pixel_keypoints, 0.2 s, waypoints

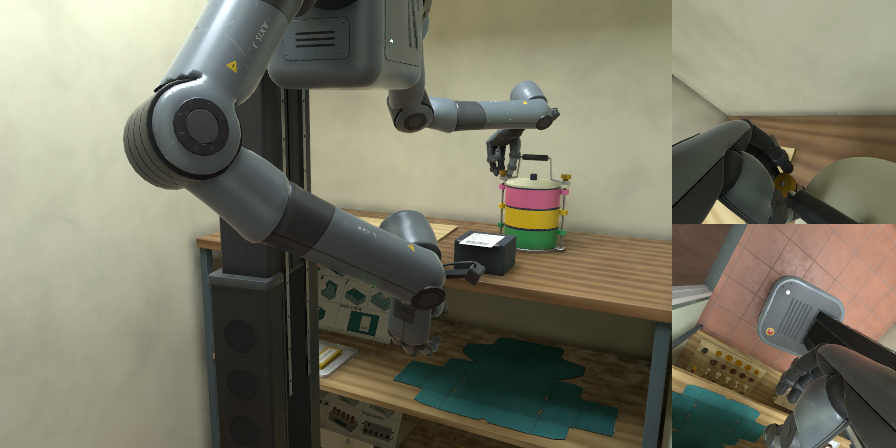R 161 162 934, 46 17 87, -37 93 1, 35, tips 17 21 124, 26 72 125, 6 73 124, -15 73 121. L 465 -146 1595, 1 98 20, 34 19 -92, 25, tips 17 -26 123, 25 -68 124, 6 -68 124, -13 -41 61. Base. Camera 1244, -1 -98 -21

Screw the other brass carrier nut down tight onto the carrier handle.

R572645500603626500592669500t500500500i500500500m500500500r500500500 L668353501674420500658418501t499501501i500499500m500500500r500500505 B500500500
